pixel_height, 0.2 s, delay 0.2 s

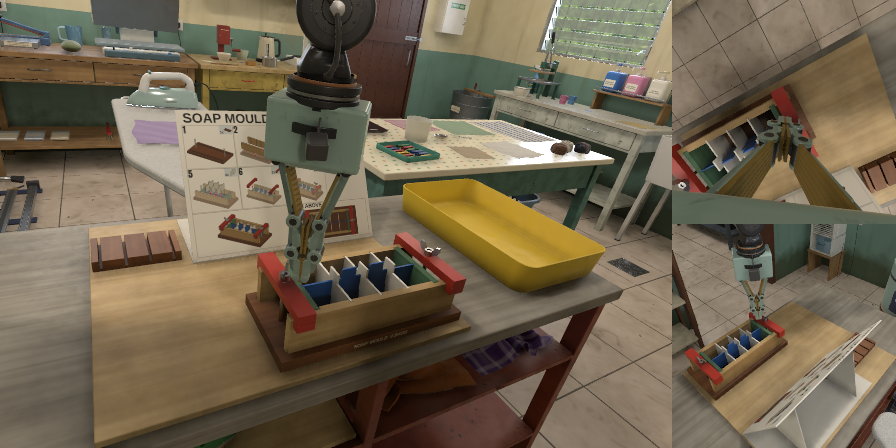R -6 333 521, -1 100 0, -99 -1 14, 0. Camera 484, 6 45 89, 99 -13 0

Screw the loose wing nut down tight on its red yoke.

R301265150500500499500
